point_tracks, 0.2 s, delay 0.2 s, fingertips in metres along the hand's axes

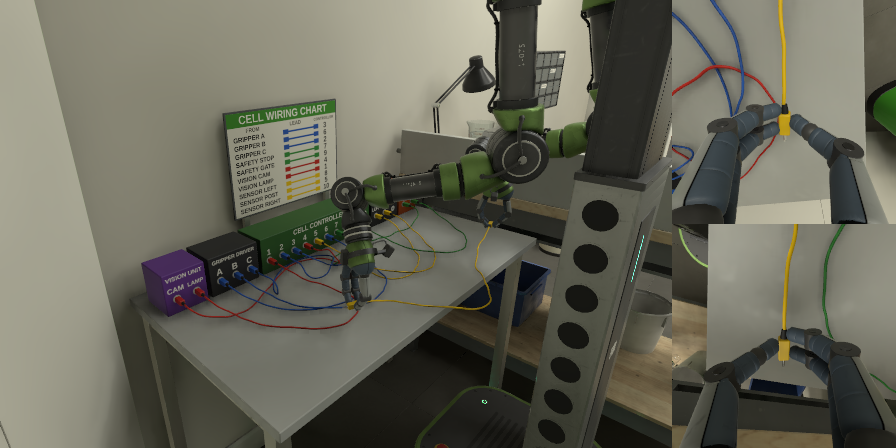R 495 -5 1399, -4 90 44, -93 -19 31, 8, tips 0 -13 144, 12 11 146, -12 12 146. L 44 172 982, -5 91 42, 36 41 -84, 8, tips 0 14 145, 12 -11 146, -12 -11 146. Base. Camera 1397, -2 -93 -38
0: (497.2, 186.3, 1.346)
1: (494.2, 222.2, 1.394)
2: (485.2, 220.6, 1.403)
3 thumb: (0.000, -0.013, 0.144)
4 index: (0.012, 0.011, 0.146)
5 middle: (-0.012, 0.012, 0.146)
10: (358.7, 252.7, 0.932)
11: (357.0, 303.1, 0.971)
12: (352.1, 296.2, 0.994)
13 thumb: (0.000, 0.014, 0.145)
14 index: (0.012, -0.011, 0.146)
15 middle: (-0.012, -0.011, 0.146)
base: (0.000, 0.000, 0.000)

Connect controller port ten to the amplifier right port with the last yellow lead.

0: (486.0, 181.8, 1.377)
1: (481.0, 216.7, 1.428)
2: (474.9, 216.2, 1.428)
3 thumb: (0.000, -0.008, 0.142)
4 index: (0.012, 0.006, 0.144)
5 middle: (-0.012, 0.006, 0.144)
10: (375.3, 231.8, 1.026)
11: (372.3, 277.0, 1.072)
12: (371.2, 272.4, 1.089)
13 thumb: (0.000, 0.006, 0.142)
14 index: (0.012, -0.004, 0.143)
15 middle: (-0.012, -0.005, 0.143)
